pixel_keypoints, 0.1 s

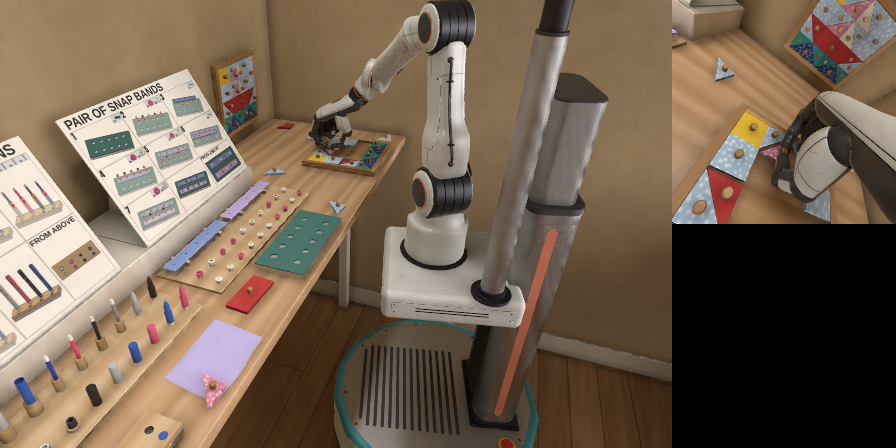R -22 -246 1528, -5 83 55, -93 -24 29, 0, tips 24 51 154, 26 81 156, 9 62 99, -14 58 88, -30 57 79. Base. Camera 640, 0 -84 -54

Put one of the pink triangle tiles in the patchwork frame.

R492337500493390500488388500t500500500i500499500m500500500r500500500l500500500 B500500500
